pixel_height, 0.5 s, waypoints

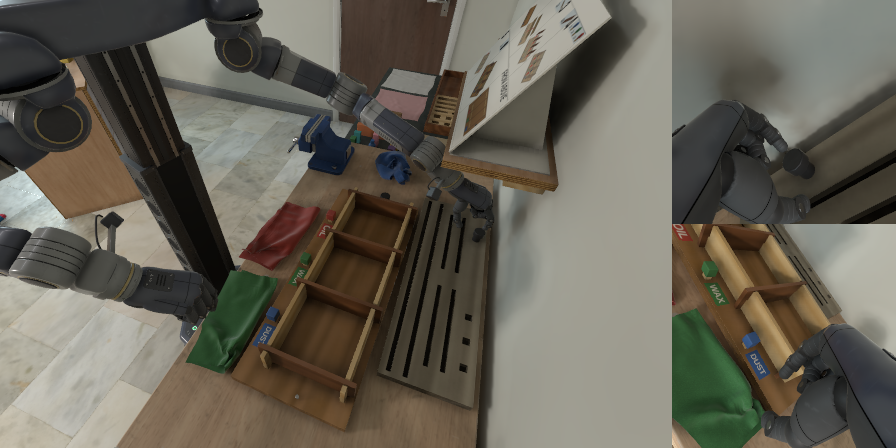R -252 558 297, 5 100 1, 98 -5 17, 22, tips 15 21 124, 15 73 126, 6 43 74, -10 41 66, -22 39 59. L 375 646 595, 22 97 -8, -91 24 35, 32, tips 15 -14 125, 15 -77 125, 6 -44 74, -10 -40 66, -21 -39 60. Base. Camera 720, 1 74 68, 100 -1 0

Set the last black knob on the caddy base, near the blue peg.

R195308162500500500501t500500500i500500500m500500500r500500500l500500500 L480228068500500501495t500496500i500500500m500500499r500500499l500499498 B500500500
